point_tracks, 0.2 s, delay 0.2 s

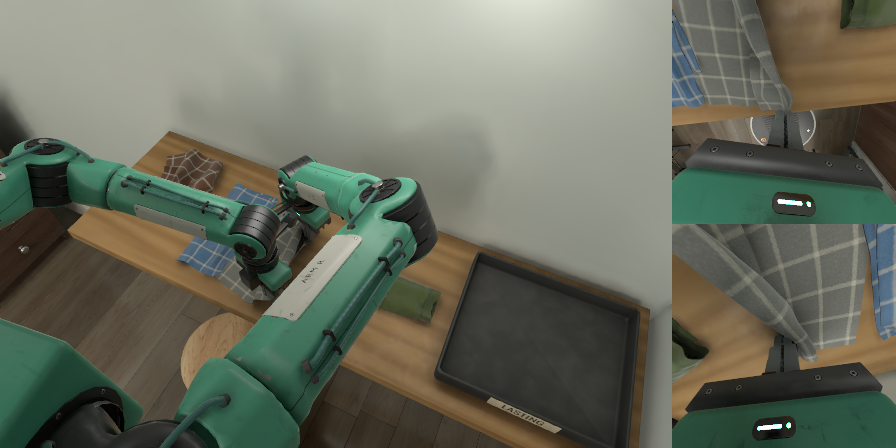R -63 22 1111, 5 57 82, -73 -54 42, 2. L -136 137 942, 0 60 80, 73 54 -41, 2. Base. Camera 927, 0 -60 -80
0: (303.9, 202.1, 1.013)
1: (312.1, 234.6, 1.107)
2: (305.7, 229.7, 1.116)
10: (260.9, 258.6, 0.846)
11: (272.3, 293.5, 0.937)
12: (264.9, 286.9, 0.946)
base: (0.000, 0.000, 0.000)

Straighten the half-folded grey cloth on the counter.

0: (305.0, 203.0, 1.012)
1: (313.2, 235.5, 1.106)
2: (306.7, 230.4, 1.115)
10: (274.7, 272.6, 0.854)
11: (284.6, 305.6, 0.946)
12: (277.7, 299.4, 0.954)
